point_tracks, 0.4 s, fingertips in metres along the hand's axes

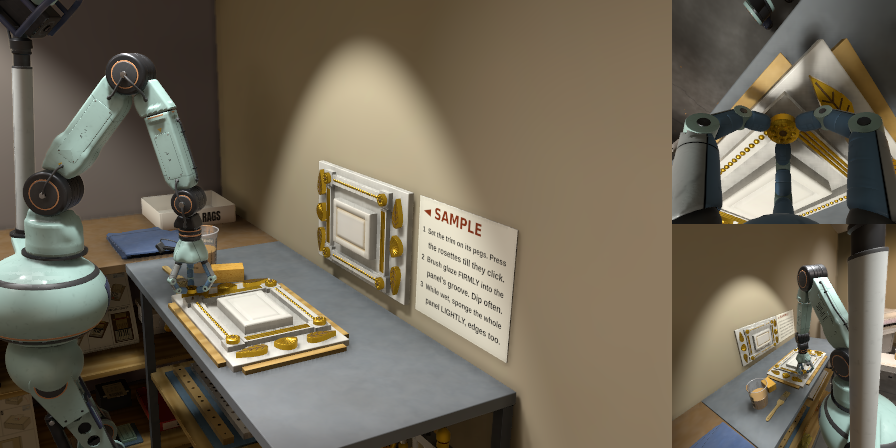R -388 181 1900, -2 96 28, 72 -18 67, 30, tips 0 -24 132, 21 10 132, -19 10 132. Base. Camera 755, 1 -96 -27
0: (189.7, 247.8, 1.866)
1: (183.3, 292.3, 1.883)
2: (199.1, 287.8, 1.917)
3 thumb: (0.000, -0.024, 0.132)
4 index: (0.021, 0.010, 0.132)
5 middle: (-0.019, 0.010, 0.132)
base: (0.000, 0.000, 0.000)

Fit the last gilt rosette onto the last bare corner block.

0: (189.9, 248.7, 1.869)
1: (186.0, 292.6, 1.890)
2: (197.1, 289.5, 1.913)
3 thumb: (0.000, -0.022, 0.131)
4 index: (0.017, 0.008, 0.130)
5 middle: (-0.016, 0.008, 0.130)
